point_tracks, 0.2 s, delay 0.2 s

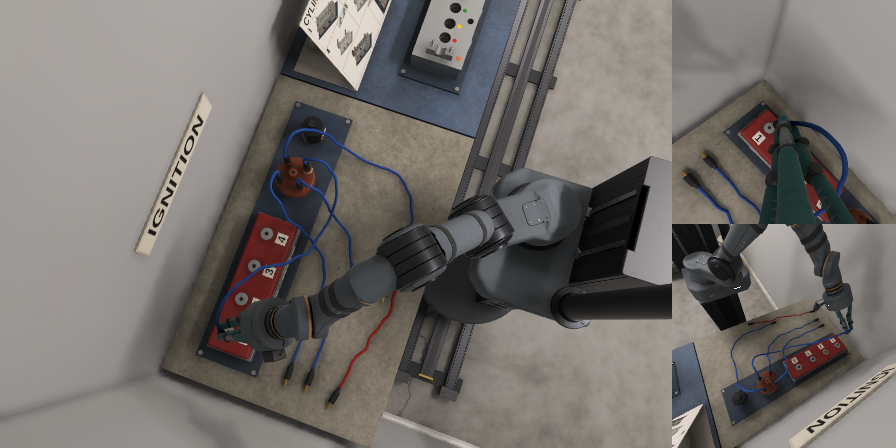R -240 237 1182, -65 23 72, -74 -40 -54, 13. Base. Camera 2286, -2 -18 -98
0: (255.2, 325.8, 1.095)
1: (231.8, 333.3, 1.191)
2: (219.0, 328.9, 1.173)
base: (0.000, 0.000, 0.000)

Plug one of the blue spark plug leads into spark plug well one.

0: (249.4, 336.8, 1.159)
1: (225.7, 333.3, 1.255)
2: (217.8, 333.2, 1.242)
